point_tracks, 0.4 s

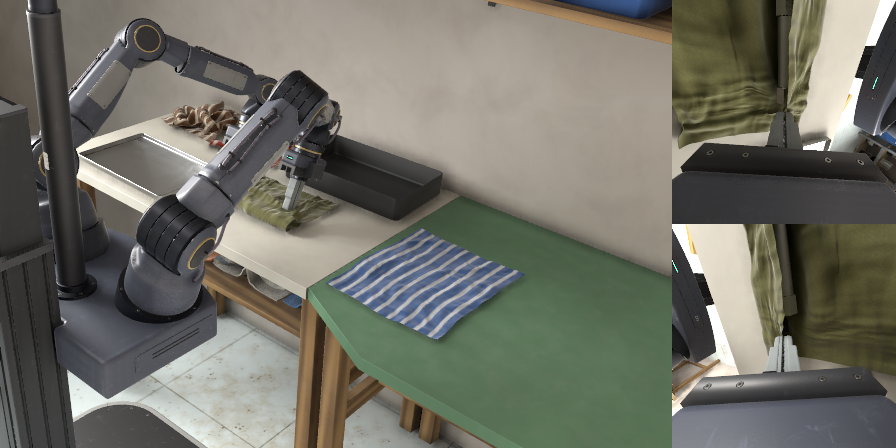R -107 -44 1869, -33 93 14, 55 7 83, 2. L -246 -110 1967, -33 93 14, -54 -7 -84, 2. Base. Camera 919, 7 -87 -49
0: (305.4, 154.4, 1.853)
1: (285.7, 203.3, 1.860)
2: (291.2, 204.2, 1.878)
10: (249.0, 130.3, 1.951)
11: (230.2, 176.8, 1.958)
12: (236.1, 177.9, 1.977)
base: (0.000, 0.000, 0.000)

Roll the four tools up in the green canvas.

0: (312.6, 152.3, 1.871)
1: (292.1, 200.5, 1.876)
2: (297.1, 201.5, 1.893)
10: (256.5, 128.4, 1.968)
11: (236.8, 174.1, 1.973)
12: (242.0, 175.3, 1.990)
